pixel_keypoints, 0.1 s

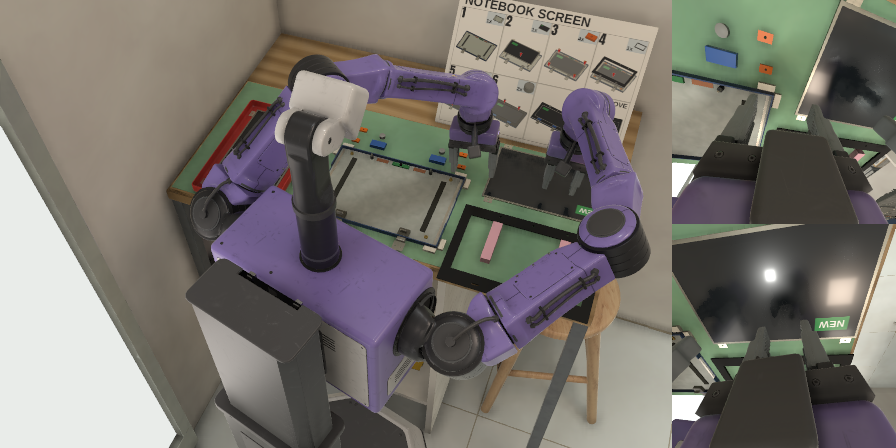R 468 -84 1529, -1 61 79, 95 26 -18, 44. L 295 -123 1574, 12 64 76, 94 17 -29, 70. Base. Camera 1228, -6 -62 -78

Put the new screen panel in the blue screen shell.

R736379500706433500736445500 L636352501655418500614409501 B500500464
